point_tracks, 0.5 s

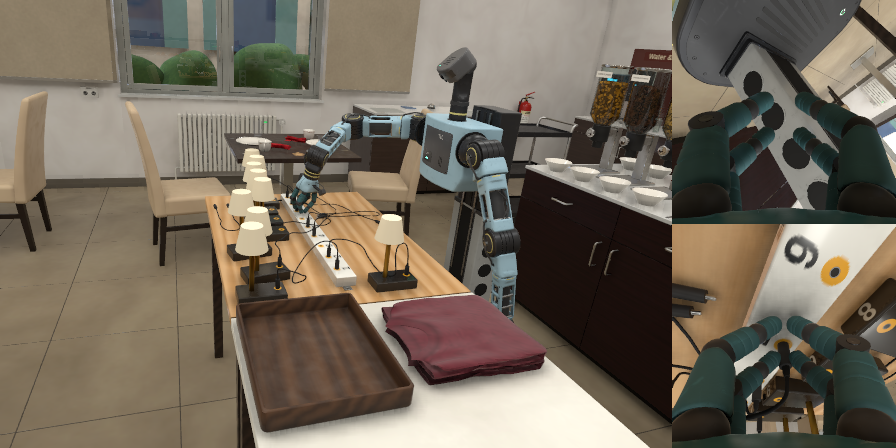R -136 -63 1856, -31 84 45, -70 12 -71, 3, tips 18 -9 131, 19 10 131, -19 12 132, -19 -10 131. L 515 411 1808, -16 31 94, -74 -66 9, 17, tips 19 17 131, 19 -17 131, -19 -16 131, -19 17 131. Base. Camera 1465, 7 -93 -36
0: (308.7, 179.3, 1.802)
1: (302.0, 206.3, 1.864)
2: (297.5, 206.9, 1.848)
3: (0.018, -0.009, 0.131)
4: (0.019, 0.010, 0.131)
5: (-0.019, 0.012, 0.132)
6: (-0.019, -0.010, 0.131)
10: (486.6, 329.1, 1.696)
11: (468.1, 329.0, 1.810)
12: (475.8, 335.7, 1.806)
13: (0.019, 0.017, 0.131)
14: (0.019, -0.017, 0.131)
15: (-0.019, -0.016, 0.131)
16: (-0.019, 0.017, 0.131)
base: (0.000, 0.000, 0.000)

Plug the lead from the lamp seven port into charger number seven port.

0: (308.2, 178.2, 1.801)
1: (302.1, 205.4, 1.863)
2: (297.4, 206.1, 1.846)
3: (0.019, -0.010, 0.131)
5: (-0.019, -0.017, 0.115)
6: (-0.019, 0.014, 0.119)
10: (486.3, 329.0, 1.695)
11: (467.9, 328.9, 1.810)
12: (475.6, 335.7, 1.806)
13: (0.019, 0.016, 0.131)
15: (-0.019, -0.017, 0.131)
